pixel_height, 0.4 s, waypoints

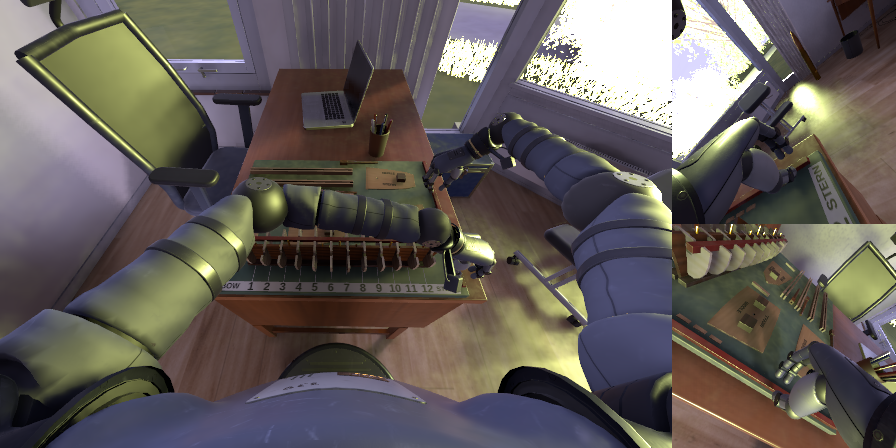R 321 517 506, 0 100 0, -100 0 1, 17, tips 15 31 124, 24 63 125, 6 63 125, -10 40 66, -21 39 59. L 318 516 219, 21 98 -1, -98 21 1, 18, tips 15 -31 125, 24 -63 125, 6 -63 125, -10 -40 66, -22 -38 59. Base. Head 0 54. Camera 568, 0 82 58, 100 0 0

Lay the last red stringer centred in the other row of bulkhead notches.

R433191032500500500486t500506501i499491500m500491500r500500500l500500499 L461274033500500500483t500492500i500509500m500509500r500500500l500500500 B500500500
